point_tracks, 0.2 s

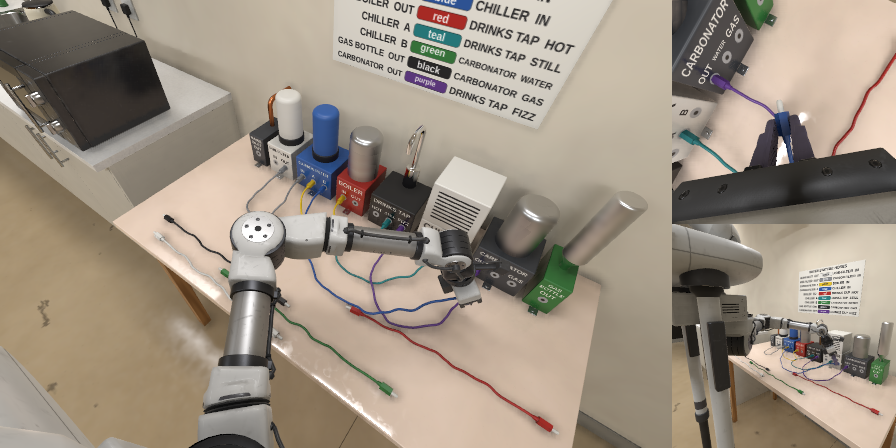R 313 173 789, 40 55 73, 13 76 -64, 17. Base. Camera 829, 3 -65 -76
0: (458.3, 272.9, 0.701)
1: (461.7, 287.9, 0.801)
2: (467.5, 301.7, 0.777)
base: (0.000, 0.000, 0.000)

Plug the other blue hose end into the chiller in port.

0: (443.4, 259.2, 0.723)
1: (446.8, 274.2, 0.825)
2: (451.4, 280.6, 0.813)
